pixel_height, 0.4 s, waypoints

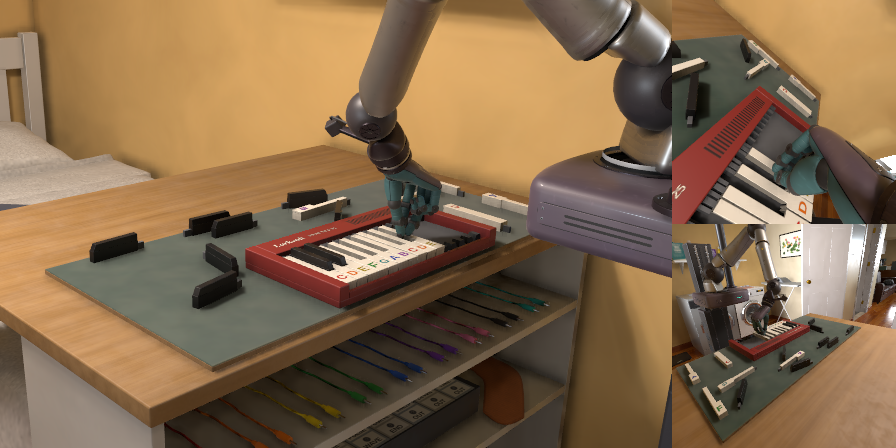R 128 442 1289, 0 100 0, 69 0 72, 0, tips 14 40 125, 23 47 125, 6 49 124, -10 40 66, -21 39 59. Base. Camera 496, 1 32 95, 100 -3 0

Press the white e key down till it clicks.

R403235040499500500500t502514495i500498499m500497498r500501495l500500495 B500500500
